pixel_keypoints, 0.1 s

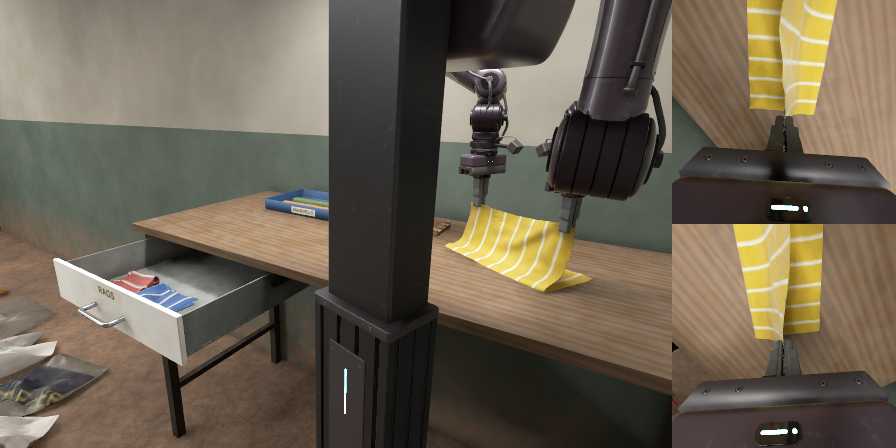R 466 5 795, -1 95 30, 91 -11 41, 2. L 367 -57 1008, 1 96 27, -91 12 -40, 2. Base. Camera 1202, 0 -96 -28

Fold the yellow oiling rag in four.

R744421514728509512734508509 L651400510643470510646470507
